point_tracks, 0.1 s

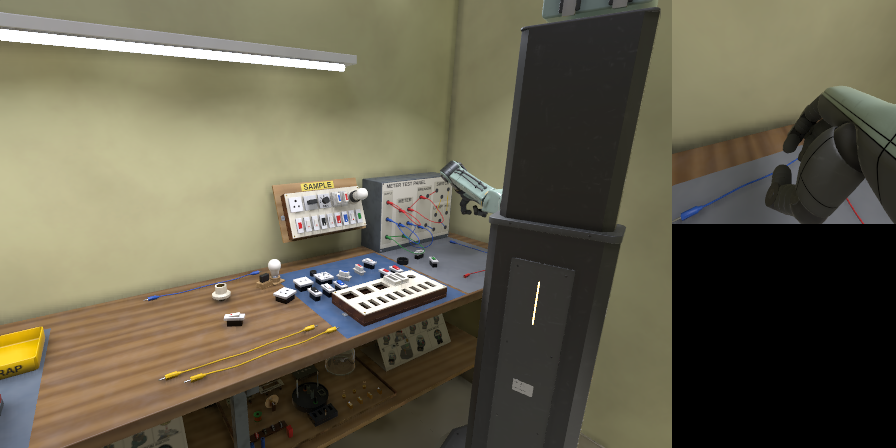R 592 -38 1577, 7 76 65, 99 3 -15, 8, tips 22 37 128, 24 76 131, 8 52 89, -13 48 80. Base. Camera 551, 0 -96 -26
0: (477.8, 191.5, 1.499)
1: (469.4, 214.1, 1.579)
2: (476.3, 214.3, 1.575)
3: (0.022, 0.037, 0.128)
4: (0.024, 0.076, 0.131)
5: (0.008, 0.052, 0.089)
6: (-0.013, 0.048, 0.080)
base: (0.000, 0.000, 0.000)

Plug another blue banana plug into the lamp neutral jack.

0: (487.5, 199.1, 1.497)
1: (482.2, 221.7, 1.575)
2: (489.4, 222.2, 1.564)
4: (0.024, 0.077, 0.130)
